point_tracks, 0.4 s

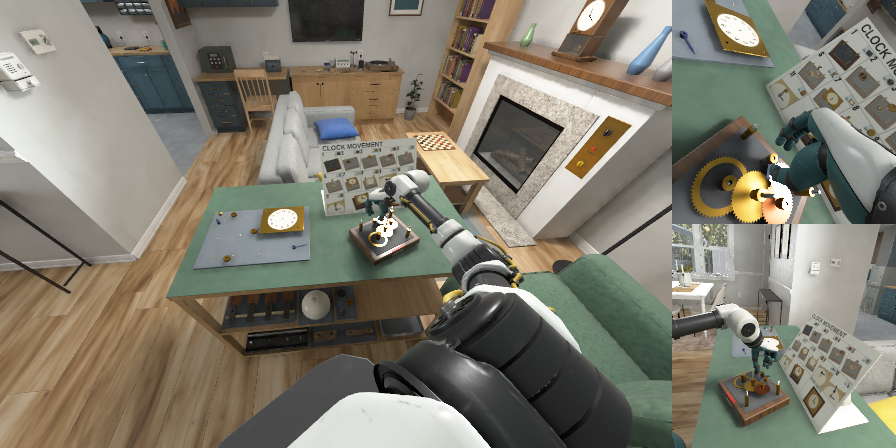R 152 -35 858, 1 69 73, -70 -51 49, 27, tips 15 26 124, 24 67 125, 7 68 125, -10 40 66, -21 39 60. Base. Head -35 46. Camera 698, 0 -69 -72
0: (378.6, 188.9, 0.771)
1: (379.4, 216.9, 0.847)
2: (369.8, 210.9, 0.870)
3: (0.015, 0.026, 0.124)
4: (0.024, 0.067, 0.125)
5: (0.007, 0.068, 0.125)
6: (-0.010, 0.040, 0.066)
7: (-0.021, 0.039, 0.060)
base: (0.000, 0.000, 0.000)
head: (-0.619, 0.800)

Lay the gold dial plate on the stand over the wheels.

0: (378.5, 188.3, 0.769)
1: (379.1, 216.2, 0.846)
2: (369.4, 210.2, 0.869)
3: (0.015, 0.025, 0.124)
